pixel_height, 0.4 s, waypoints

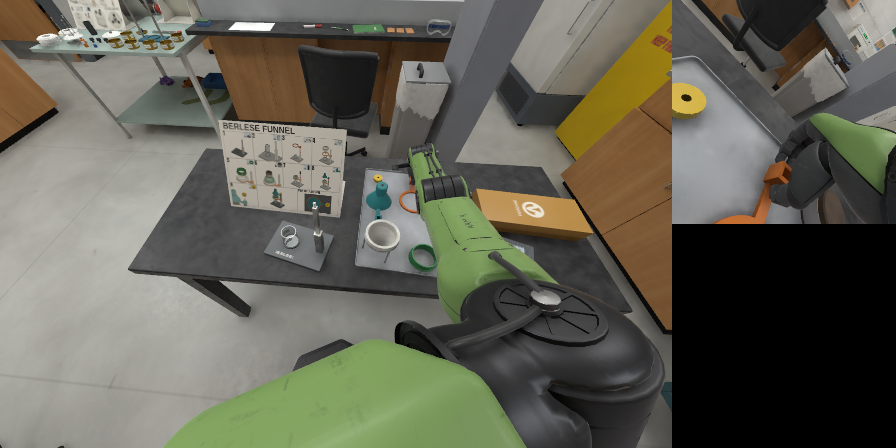R 312 647 667, 25 97 -3, 12 0 99, 26, tips 15 25 125, 24 67 125, 7 65 126, -10 40 67. Base. Camera 675, 0 83 56, 100 0 0

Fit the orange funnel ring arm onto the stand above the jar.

R412177029500500500493t500504499i500496500m500495499r500500500 B500500500
